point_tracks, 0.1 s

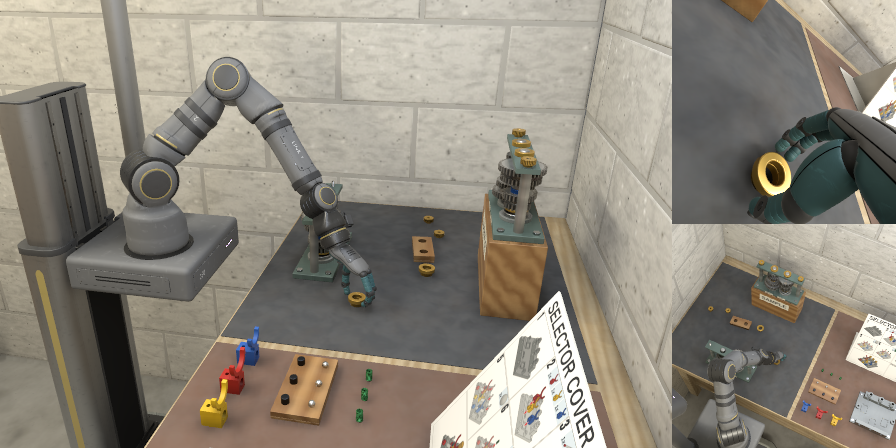R 44 152 1207, 0 91 41, 67 30 -68, 47, tips 13 9 105, 20 69 105, 5 69 105. Base. Camera 1478, 0 -91 -41
0: (356.6, 243.8, 1.158)
1: (345.0, 288.4, 1.229)
2: (366.9, 300.7, 1.184)
3: (0.013, 0.009, 0.105)
4: (0.020, 0.069, 0.105)
5: (0.005, 0.069, 0.105)
base: (0.000, 0.000, 0.000)

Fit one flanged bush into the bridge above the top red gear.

0: (356.8, 245.3, 1.158)
1: (345.3, 289.8, 1.230)
2: (367.2, 302.1, 1.184)
3: (0.013, 0.010, 0.105)
